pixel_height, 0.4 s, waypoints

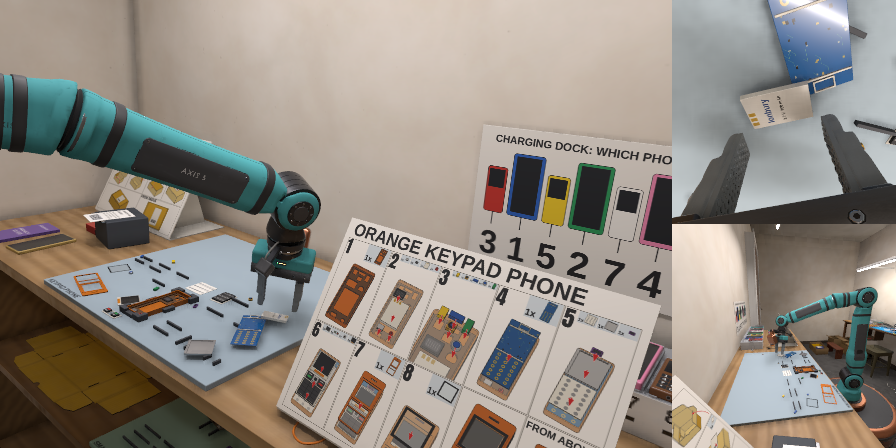R -89 447 971, -10 96 25, -99 -13 10, 57. Base. Camera 496, 1 28 96, 100 -5 0

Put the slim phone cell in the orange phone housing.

R276307032 B500500500
